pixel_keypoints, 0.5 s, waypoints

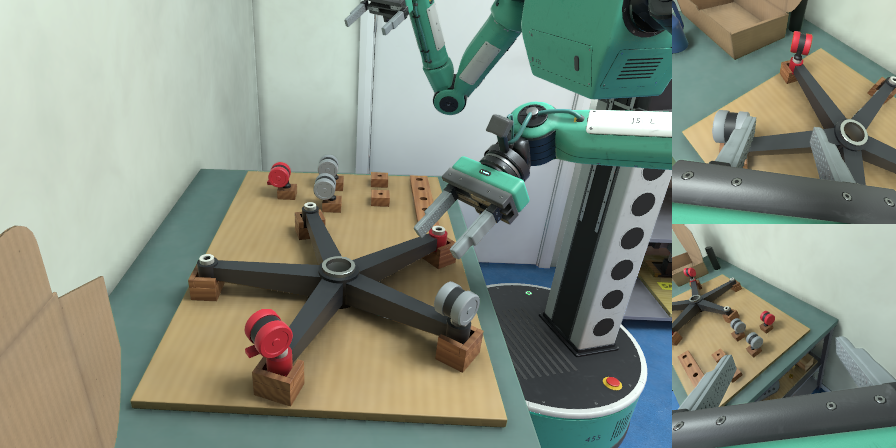R 79 -501 1325, -62 70 -35, -74 -38 55, 110. L 145 19 731, -68 71 -15, -58 -40 71, 60. Base. Camera 537, 1 -88 -48

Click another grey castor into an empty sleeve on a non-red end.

R558163500 L598390688535438720550467724 B500500500
